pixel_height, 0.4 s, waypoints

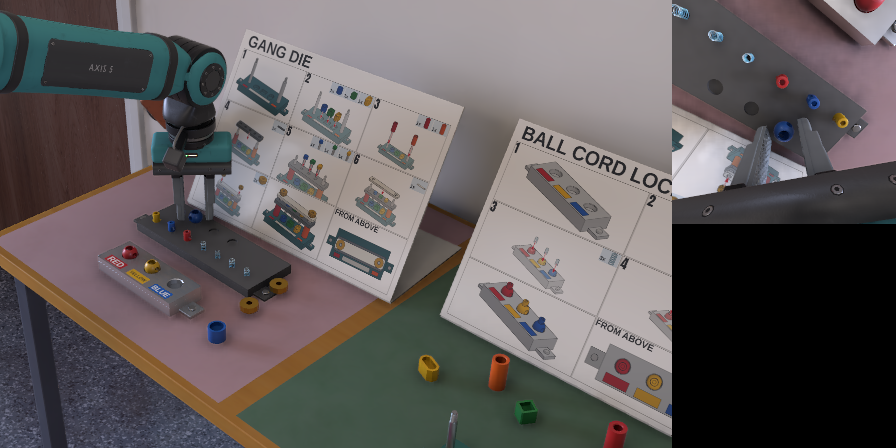R -181 803 1273, 0 100 0, -100 0 -8, 30. Camera 837, 2 54 84, 100 -3 0

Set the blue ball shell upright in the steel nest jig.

R194210032500501500470
